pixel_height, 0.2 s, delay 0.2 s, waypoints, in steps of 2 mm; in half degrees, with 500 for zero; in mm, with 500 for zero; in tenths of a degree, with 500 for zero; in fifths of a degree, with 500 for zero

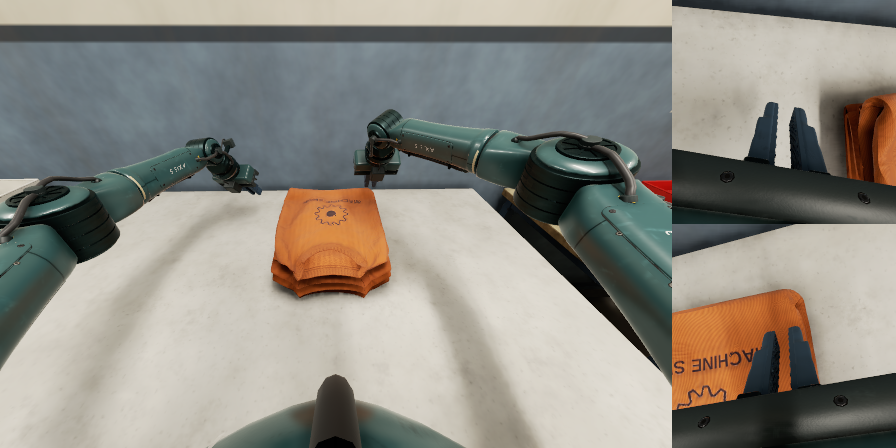R 101 309 597, -1 85 52, 100 0 3, 11. L -260 359 635, 24 80 55, 96 -12 -24, 13. Base. Head 0 38. Camera 1250, 0 61 79, 100 0 0

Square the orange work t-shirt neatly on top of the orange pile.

R369180470499501500500 L260185454500501500500 B499500500
